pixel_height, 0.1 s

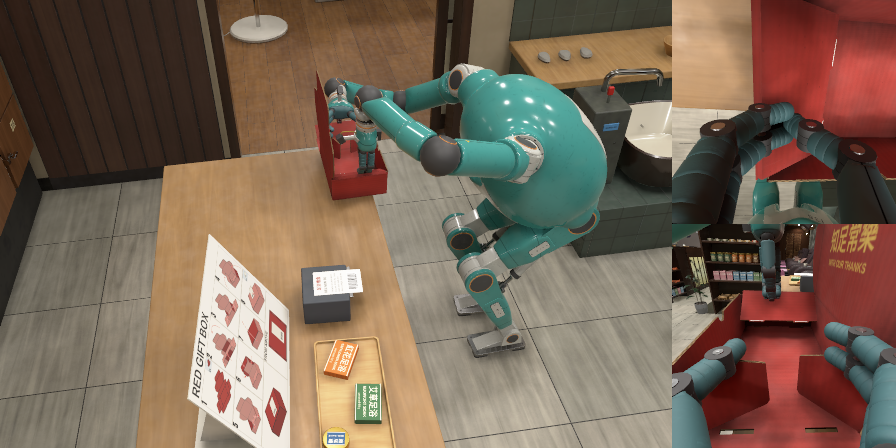R -17 1131 1750, 13 7 -99, -99 -9 -13, 67, tips 0 -42 146, 12 42 147, -12 43 146. L 34 1131 1550, -7 100 6, -17 -7 98, 0, tips 0 8 145, 12 0 144, -12 1 143. Base. Camera 1218, -3 65 76, 100 4 0

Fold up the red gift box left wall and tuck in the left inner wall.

R344133076502499498501t500500500i500500500m500498500 L362169083482500494502t500504500i500489503m500488503 B500500500
